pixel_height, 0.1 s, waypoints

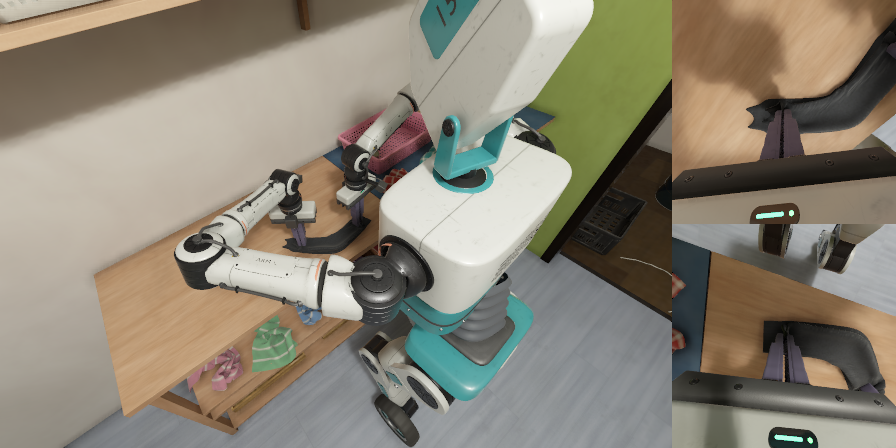R 4 754 672, -1 100 2, -69 0 -72, 4. L -179 754 598, 0 100 4, 100 0 -5, 3. Base. Camera 773, -7 75 66, 100 9 0

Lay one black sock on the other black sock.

R357219018500500500501 L300240018501500500498
